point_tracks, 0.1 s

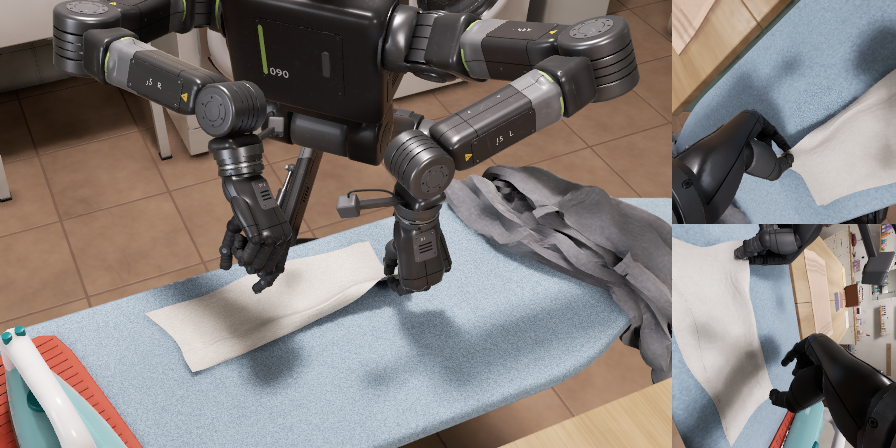R -124 66 1255, -40 83 39, 78 53 -32, 25, tips 15 19 124, 15 75 126, 6 44 74, -10 40 66, -22 39 59. L 81 77 1343, -25 27 93, -35 -92 17, 0, tips 15 -37 123, 17 -51 124, 6 -45 63, -10 -43 56, -22 -42 51. Camera 1893, 2 -73 -69
0: (276.4, 197.2, 1.208)
1: (230.1, 262.6, 1.262)
2: (255.4, 281.2, 1.247)
3: (0.015, 0.019, 0.124)
4: (0.015, 0.075, 0.126)
5: (0.006, 0.044, 0.074)
6: (-0.010, 0.040, 0.066)
7: (-0.022, 0.039, 0.059)
10: (419.0, 256.8, 1.231)
11: (389.0, 269.8, 1.344)
12: (394.0, 282.7, 1.341)
13: (0.015, -0.037, 0.123)
14: (0.017, -0.051, 0.124)
15: (0.006, -0.045, 0.063)
16: (-0.010, -0.043, 0.056)
17: (-0.022, -0.042, 0.051)

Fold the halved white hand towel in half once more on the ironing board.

0: (307.8, 172.4, 1.252)
1: (256.5, 242.0, 1.283)
2: (284.6, 257.7, 1.275)
3: (0.015, 0.019, 0.125)
4: (0.015, 0.075, 0.125)
5: (0.006, 0.043, 0.074)
7: (-0.021, 0.039, 0.059)
10: (419.1, 255.6, 1.227)
11: (387.9, 265.9, 1.340)
12: (392.9, 279.1, 1.338)
13: (0.016, -0.048, 0.119)
14: (0.019, -0.043, 0.121)
15: (0.006, -0.044, 0.064)
17: (-0.021, -0.041, 0.051)
